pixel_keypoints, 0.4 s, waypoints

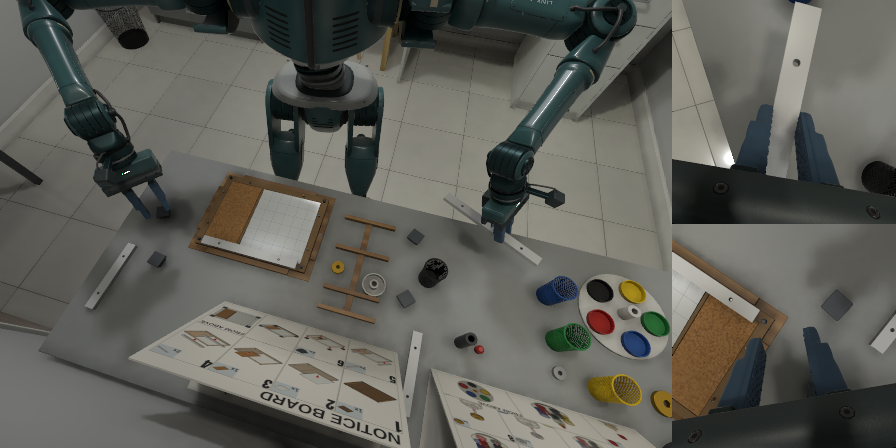R -401 -34 712, 20 74 64, -87 44 -24, 34. L 387 21 741, 29 67 68, -70 64 -33, 21. Base. Camera 775, 1 -45 -89

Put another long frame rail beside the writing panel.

R287406500332468500308483500 L627437497617504497625500484 B500500500
